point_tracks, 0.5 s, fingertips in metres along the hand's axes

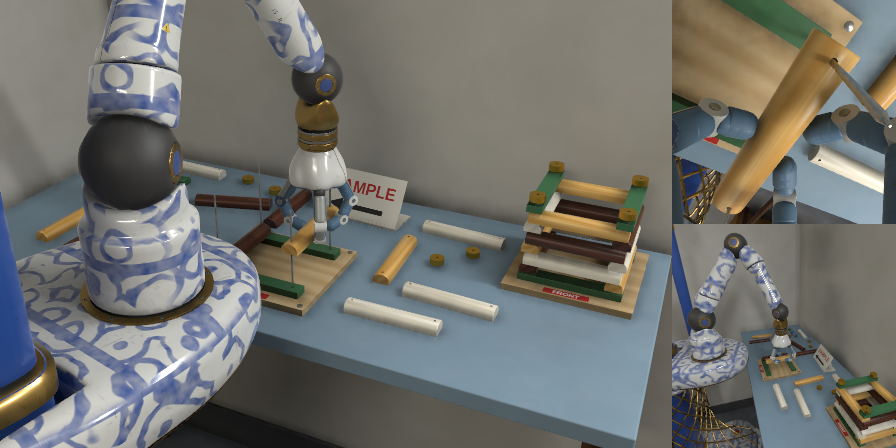R -28 15 1230, -1 89 46, 90 20 -38, 33, tips 0 -28 133, 19 12 132, -19 12 132. Base. Camera 1463, 0 -89 -46
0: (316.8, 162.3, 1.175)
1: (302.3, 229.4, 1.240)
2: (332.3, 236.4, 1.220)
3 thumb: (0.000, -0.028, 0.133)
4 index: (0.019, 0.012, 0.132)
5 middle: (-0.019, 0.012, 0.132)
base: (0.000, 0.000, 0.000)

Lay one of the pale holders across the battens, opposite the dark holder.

0: (317.4, 199.7, 1.202)
1: (307.4, 264.2, 1.265)
2: (328.3, 269.5, 1.250)
3 thumb: (0.000, -0.023, 0.130)
4 index: (0.019, 0.009, 0.131)
5 middle: (-0.019, 0.009, 0.131)
